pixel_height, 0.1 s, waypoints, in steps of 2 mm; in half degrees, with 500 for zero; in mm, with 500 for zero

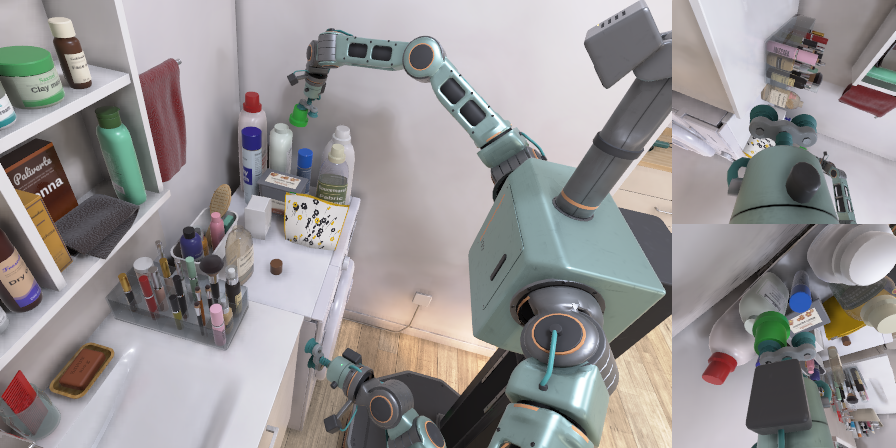R -25 543 1154, -14 98 11, 80 18 -58, 0. L 40 719 401, -75 26 60, -21 -97 16, 40. Camera 1736, 8 66 75, 99 -13 0

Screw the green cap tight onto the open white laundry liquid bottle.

R294109593498500497500 L310352509500500501500
